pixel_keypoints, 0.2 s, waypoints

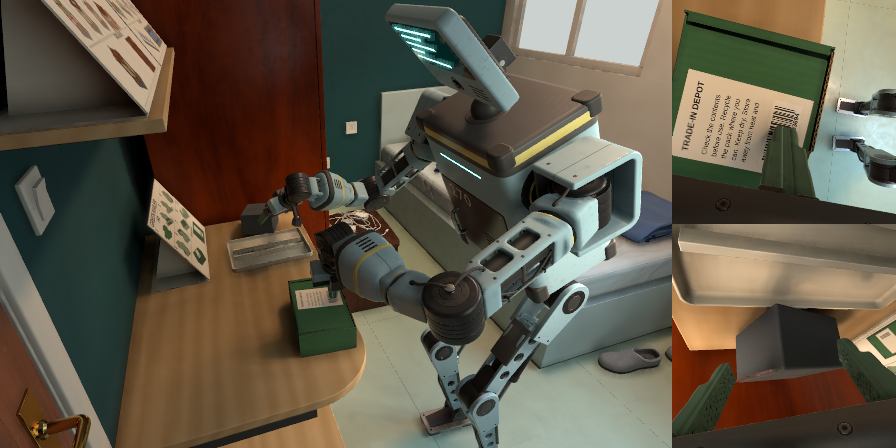R -211 -31 1422, -47 38 80, -72 36 -59, 96. L -8 176 1076, -4 66 75, 98 -13 16, 0. Base. Camera 1517, -3 -87 -49

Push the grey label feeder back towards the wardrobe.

R447467517447479516420497517 L498562503500602503492604503
